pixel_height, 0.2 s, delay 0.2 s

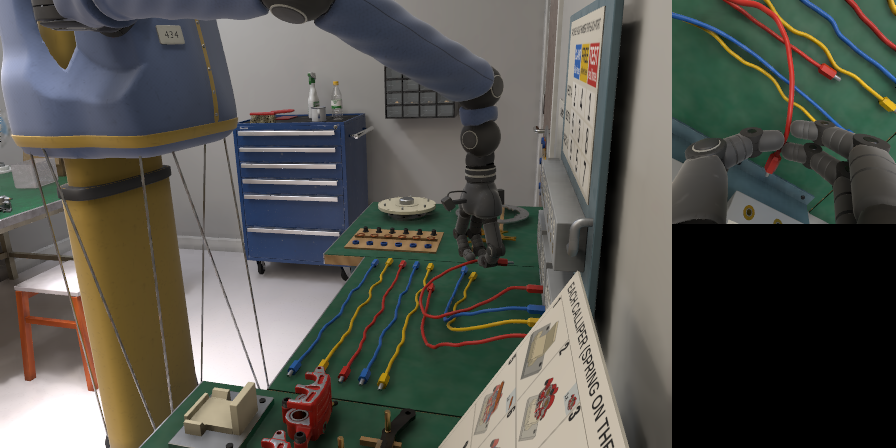R 282 423 1075, 3 100 0, -24 1 97, 1, tips 0 -11 158, 15 16 159, -15 8 161. Base. Camera 499, -1 29 96, 100 5 0

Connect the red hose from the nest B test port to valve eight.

R479251140499508495499t500503498i500499500m500495498 B500500500
